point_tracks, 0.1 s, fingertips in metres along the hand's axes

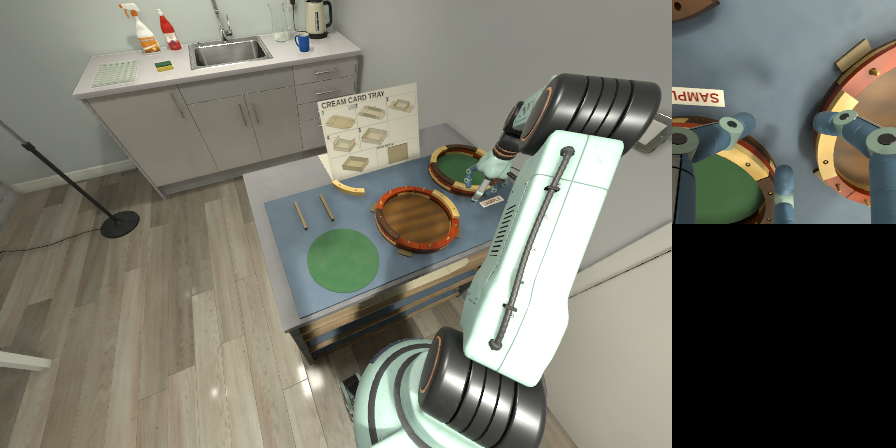R 469 -107 801, -1 60 80, -100 -6 3, 56, tips 0 -35 147, 32 18 147, -31 18 147. Base. Head -22 53. Camera 696, 0 -60 -80
0: (496.2, 161.5, 0.705)
1: (488.2, 191.2, 0.800)
2: (465.0, 190.0, 0.802)
3 thumb: (0.000, -0.035, 0.147)
4 index: (0.032, 0.018, 0.147)
5 middle: (-0.031, 0.018, 0.147)
base: (0.000, 0.000, 0.000)
head: (-0.384, 0.925)

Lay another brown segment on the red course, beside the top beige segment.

0: (519.3, 163.6, 0.699)
1: (509.3, 196.5, 0.785)
2: (484.7, 189.2, 0.804)
3 thumb: (0.000, -0.036, 0.147)
4 index: (0.031, 0.018, 0.147)
5 middle: (-0.032, 0.018, 0.146)
